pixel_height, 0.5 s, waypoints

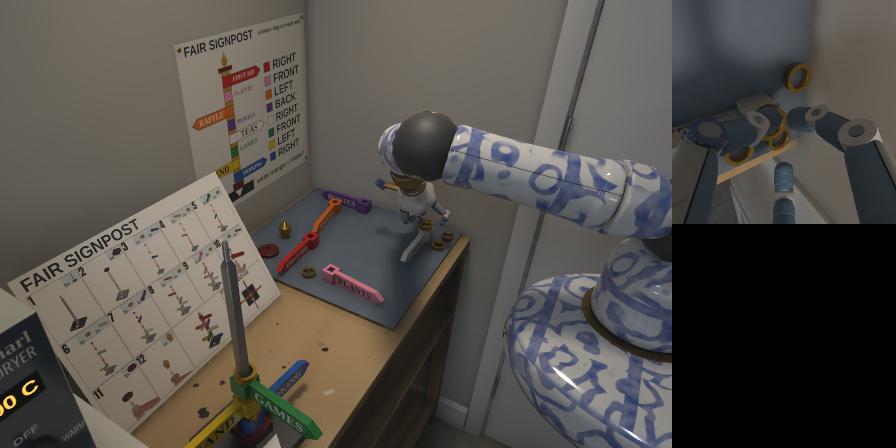R 220 642 1033, 30 82 48, 80 -49 35, 33, tips 0 -11 147, 10 6 146, -44 25 147. Base. Camera 715, 0 54 84, 100 -1 0

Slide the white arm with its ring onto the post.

R419228032500500500501t500500499i500500500m500499500 B500500500
